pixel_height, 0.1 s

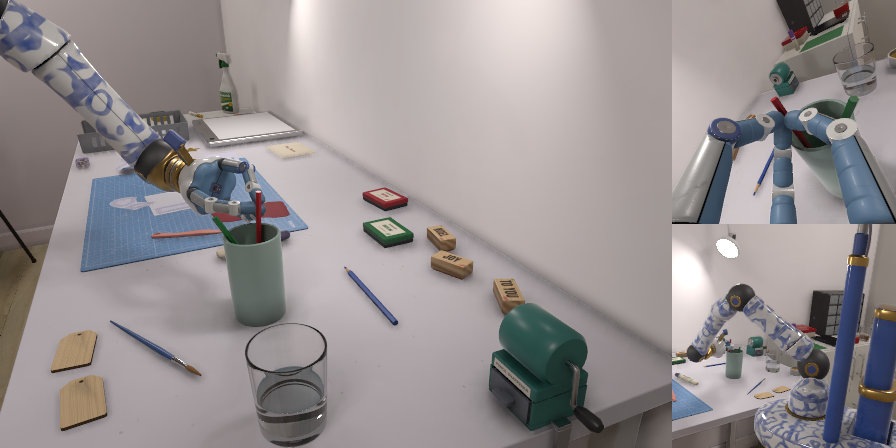R -126 252 681, 74 8 -66, -40 85 -34, 1, tips 0 -8 145, 8 5 145, -7 3 145. Camera 406, -2 39 92, 100 4 0

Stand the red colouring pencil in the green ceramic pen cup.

R253204154500500500546t500476502i521512502m478514501
